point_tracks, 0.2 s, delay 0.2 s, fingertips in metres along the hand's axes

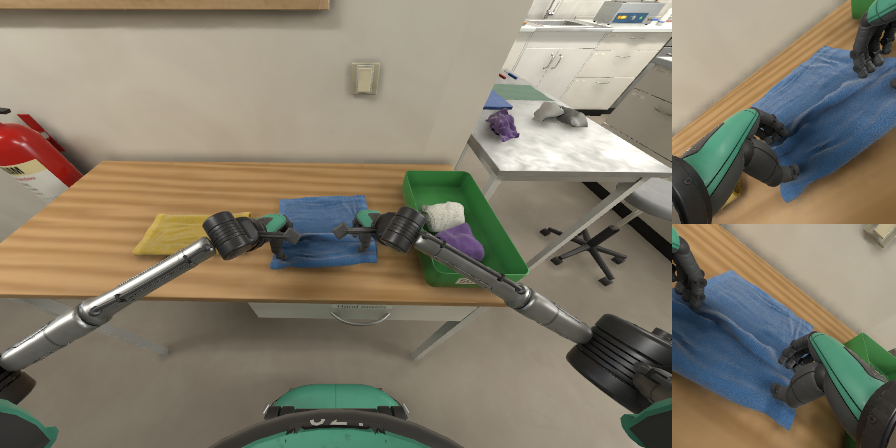R 61 46 592, -13 61 78, -11 -79 60, 32, tips 16 24 124, 21 71 125, 4 71 125, -13 69 122, -28 71 109. L -130 56 583, 13 61 78, -10 79 -60, 47, tips 15 -16 125, 21 -77 126, 4 -77 125, -12 -78 122, -28 -80 109. Base. Head 0 43. Camera 1317, 0 -66 -75
0: (369.7, 210.7, 0.498)
1: (359.9, 248.8, 0.576)
2: (356.4, 232.2, 0.607)
3 thumb: (0.016, 0.024, 0.124)
4 index: (0.021, 0.071, 0.125)
5 middle: (0.004, 0.071, 0.125)
6 ring: (-0.013, 0.069, 0.122)
7 little: (-0.028, 0.071, 0.109)
10: (268.7, 215.1, 0.489)
11: (282.0, 255.9, 0.563)
12: (288.1, 234.1, 0.603)
13 thumb: (0.015, -0.016, 0.125)
14 index: (0.021, -0.077, 0.126)
15 middle: (0.004, -0.077, 0.125)
16 ring: (-0.012, -0.078, 0.122)
17 little: (-0.028, -0.080, 0.109)
base: (0.000, 0.000, 0.000)
head: (-0.001, 0.751)

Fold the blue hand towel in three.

0: (369.2, 209.6, 0.504)
1: (360.4, 251.2, 0.575)
2: (355.5, 229.1, 0.618)
3 thumb: (0.014, 0.011, 0.124)
4 index: (0.021, 0.079, 0.125)
5 middle: (0.004, 0.082, 0.125)
6 ring: (-0.013, 0.080, 0.122)
7 little: (-0.028, 0.082, 0.110)
10: (269.3, 213.9, 0.497)
11: (281.8, 257.5, 0.564)
12: (289.1, 231.4, 0.615)
13 thumb: (0.015, -0.005, 0.124)
14 index: (0.021, -0.082, 0.125)
15 middle: (0.004, -0.085, 0.126)
16 ring: (-0.012, -0.083, 0.122)
17 little: (-0.028, -0.085, 0.109)
